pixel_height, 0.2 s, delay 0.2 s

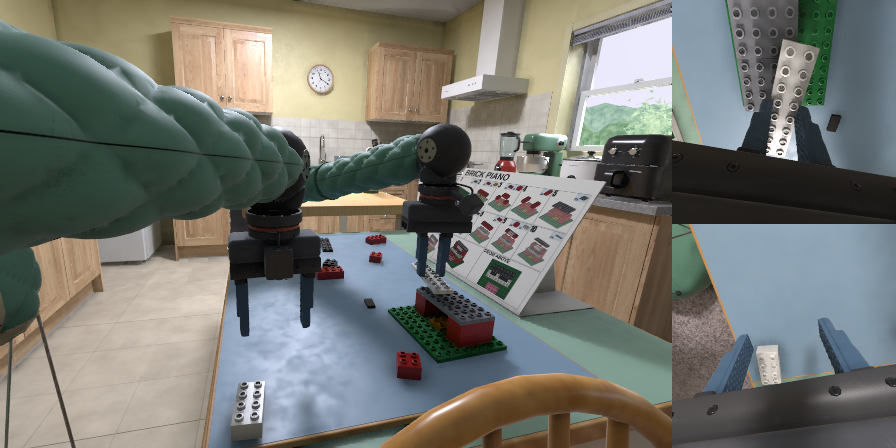R -74 228 400, 0 100 0, 95 0 31, 70. L 178 206 556, 0 100 0, -100 0 -7, 25. Camera 309, 1 22 97, 100 -3 0

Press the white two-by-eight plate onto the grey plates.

R275320081500500500500 L446282095500473499475
